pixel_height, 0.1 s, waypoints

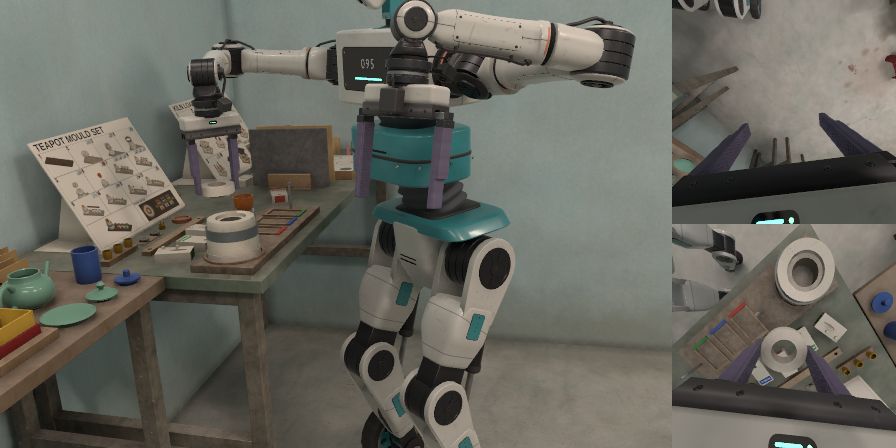R -297 353 1535, 0 100 1, -89 0 -46, 78. L 78 263 1013, -14 98 -16, 74 0 -67, 128. Base. Camera 496, -2 29 96, 100 6 0

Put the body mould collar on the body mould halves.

R223191146499497500490 L396194233501501500500 B500500500
